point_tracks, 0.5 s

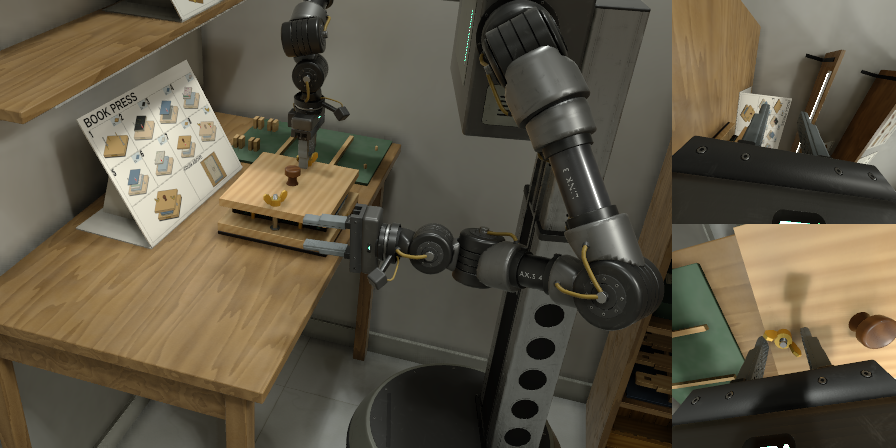R -68 -153 1696, -6 86 52, -26 48 -83, 46. L -43 14 1249, -97 -13 19, 1 -85 -52, 40. Base. Camera 854, 6 -86 -51
0: (307.9, 109.1, 1.634)
1: (310.2, 151.6, 1.723)
2: (301.7, 163.2, 1.668)
10: (378.8, 240.5, 1.226)
11: (309.8, 216.5, 1.233)
12: (310.2, 245.9, 1.265)
base: (0.000, 0.000, 0.000)

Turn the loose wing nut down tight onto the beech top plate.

0: (320.2, 80.3, 1.640)
1: (321.8, 124.2, 1.729)
2: (313.8, 134.8, 1.674)
10: (378.8, 240.4, 1.226)
11: (309.8, 216.5, 1.233)
12: (310.2, 245.9, 1.265)
